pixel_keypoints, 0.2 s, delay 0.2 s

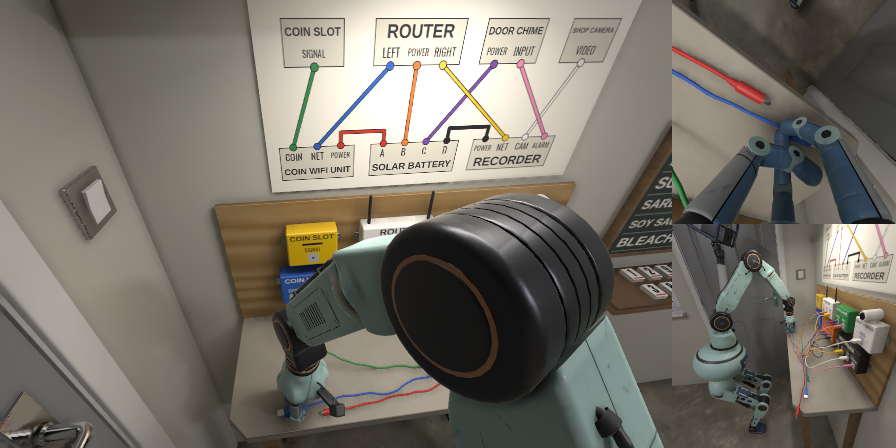R -67 368 619, -5 84 55, -96 10 -25, 11, tips 0 28 100, 6 0 144, -6 1 144. Base. Head -8 34. Camera 1428, 0 -83 -56

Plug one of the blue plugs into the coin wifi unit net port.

R466717500477764502456771498t500500500i481502489m519501489 E500501
